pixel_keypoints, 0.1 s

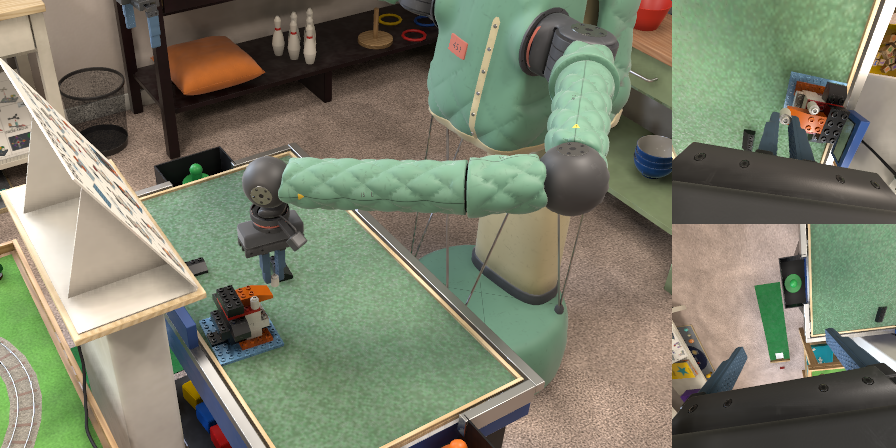R -427 -425 1899, -1 79 61, 60 49 -63, 110. L -116 93 1593, 0 79 61, -91 25 -32, 14. Base. Camera 1198, 1 -79 -61

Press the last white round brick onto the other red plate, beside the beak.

R300140500294197500321228500 L417486504415565504425560502 B500500500
